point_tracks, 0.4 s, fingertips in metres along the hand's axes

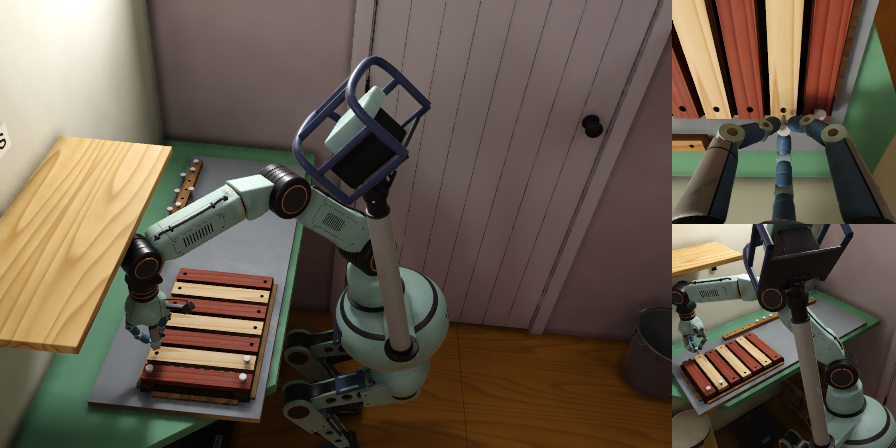R -409 256 1437, -7 76 65, -55 52 -65, 11, tips 0 -13 146, 12 7 147, -12 7 146. Base. Camera 1262, 6 -76 -65
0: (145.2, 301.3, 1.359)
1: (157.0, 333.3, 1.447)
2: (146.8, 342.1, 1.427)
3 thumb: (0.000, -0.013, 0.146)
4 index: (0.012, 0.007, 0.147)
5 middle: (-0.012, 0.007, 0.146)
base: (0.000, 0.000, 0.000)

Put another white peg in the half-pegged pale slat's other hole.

0: (146.0, 304.7, 1.371)
1: (157.3, 338.9, 1.454)
2: (150.7, 344.5, 1.441)
3 thumb: (0.000, -0.003, 0.141)
4 index: (-0.001, -0.001, 0.140)
5 middle: (-0.001, 0.000, 0.140)
